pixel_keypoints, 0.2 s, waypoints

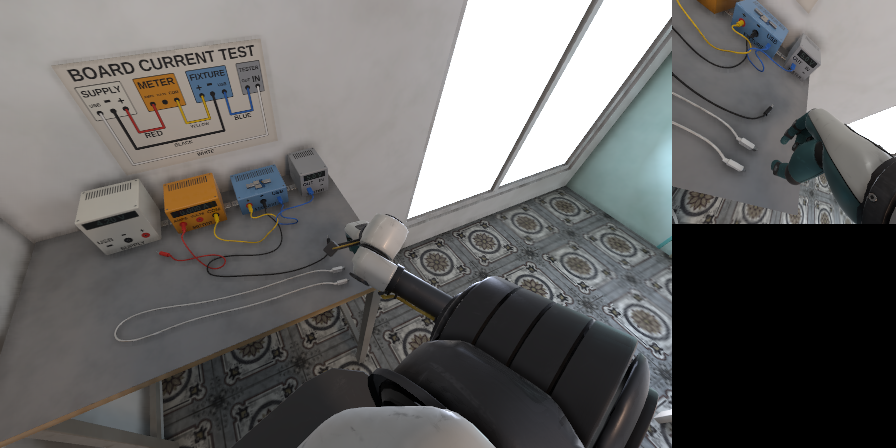R 49 79 755, 0 66 75, -29 -72 63, 16, tips 15 25 124, 15 69 125, 6 43 74, -10 40 66, -22 39 60. Base. Head -40 49. Camera 685, 0 -66 -75

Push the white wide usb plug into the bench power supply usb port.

R521497509520547511516535504t500500500i500500500m500500500r500500500l500500500 B500500499
